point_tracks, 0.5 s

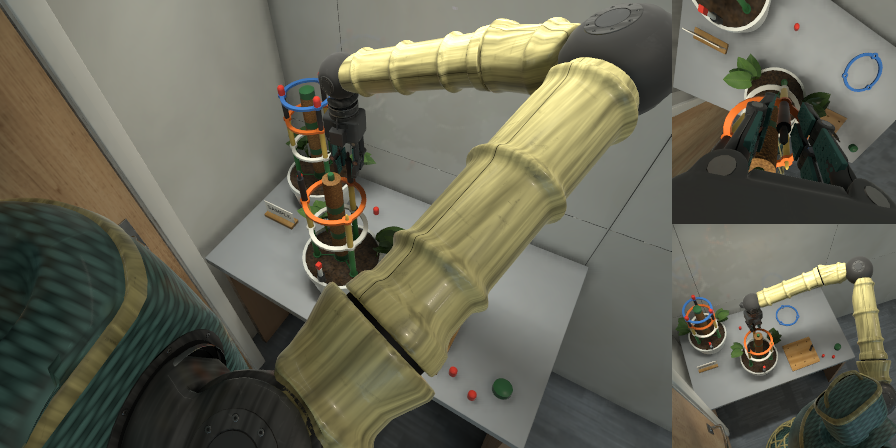R 31 -143 978, 9 63 77, 91 26 -33, 32. Base. Camera 1051, -10 -63 -77
0: (343.9, 121.4, 0.885)
1: (337.9, 160.5, 0.986)
2: (357.9, 165.2, 0.969)
base: (0.000, 0.000, 0.000)

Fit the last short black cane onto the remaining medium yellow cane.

0: (342.5, 108.6, 0.860)
1: (336.5, 150.0, 0.961)
2: (357.0, 154.6, 0.944)
